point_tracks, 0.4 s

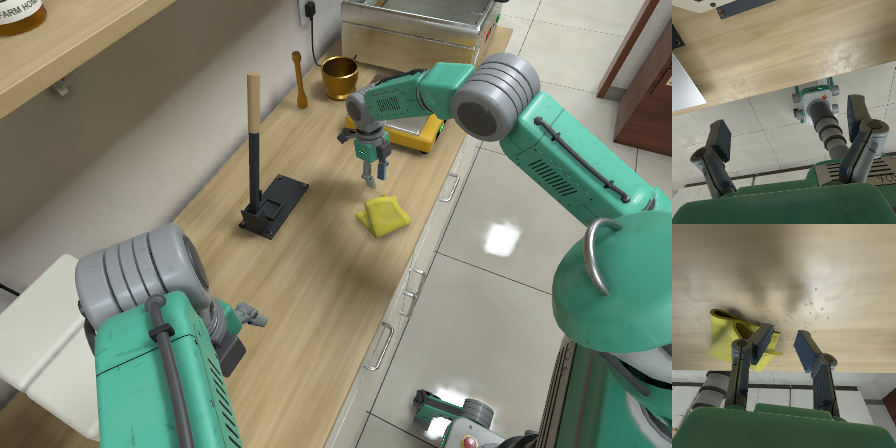R 106 -116 1044, 17 70 70, 68 -59 43, 28. L -132 173 477, 5 60 80, 48 -72 50, 116. Base. Camera 828, -4 -60 -80
0: (370.6, 139.8, 0.960)
1: (369.5, 183.7, 1.034)
2: (381.4, 173.6, 1.054)
10: (190.5, 330.2, 0.380)
11: (257.4, 320.8, 0.511)
12: (185.9, 424.1, 0.442)
base: (0.000, 0.000, 0.000)

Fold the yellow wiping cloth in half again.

0: (369.8, 137.3, 0.955)
1: (368.6, 181.6, 1.028)
2: (379.8, 171.3, 1.050)
10: (190.2, 330.0, 0.381)
11: (257.3, 320.6, 0.511)
12: (185.7, 423.8, 0.443)
